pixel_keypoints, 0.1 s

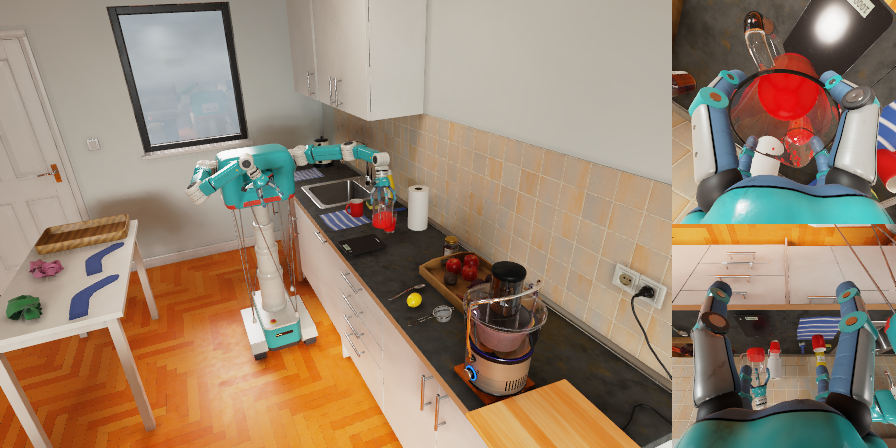R -325 -139 2065, 46 73 51, 33 -67 66, 126, tips 0 -73 123, 72 0 123, 0 72 123, -72 0 123. L 241 -116 2126, 7 98 18, -98 10 -17, 101, tips 0 56 124, 57 0 124, 0 -58 123, -59 0 123. Base. Camera 1046, -6 -90 -43

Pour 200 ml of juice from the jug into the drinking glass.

R421429501428471500440444501 L540426499530462505551460498t499475498i459500494m488552488r554500489
